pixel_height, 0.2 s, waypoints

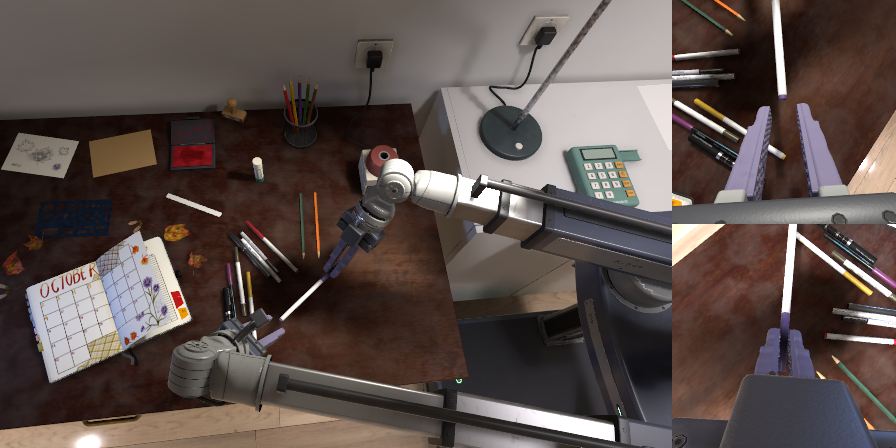R 59 876 284, -40 82 -41, -72 0 69, 8. L -56 877 166, 40 82 41, 72 0 -69, 24. Camera 991, 7 91 40, 100 -7 0

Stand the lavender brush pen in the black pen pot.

R332258121492518499492 L265328114501498502500
